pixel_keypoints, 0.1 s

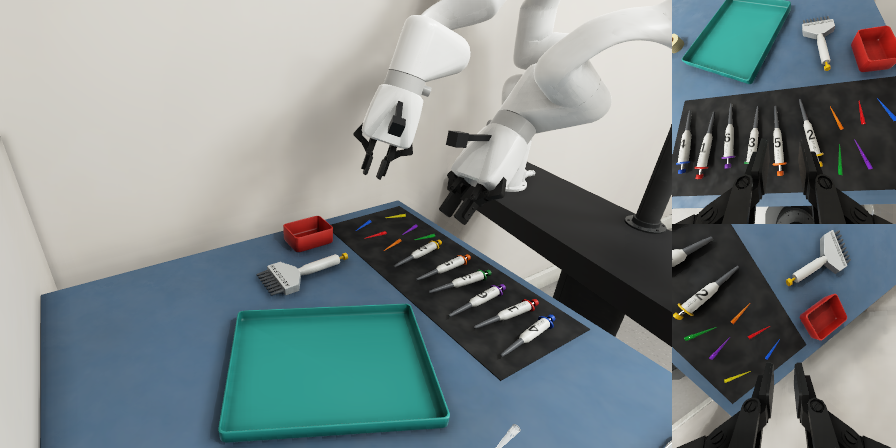R 80 -119 876, -32 92 23, -95 -30 -9, 22. L 220 -32 780, -56 83 4, -45 -34 83, 32. Camera 464, 1 -87 -49

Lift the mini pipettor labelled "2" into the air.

R559323500 L646409561598476539620490547
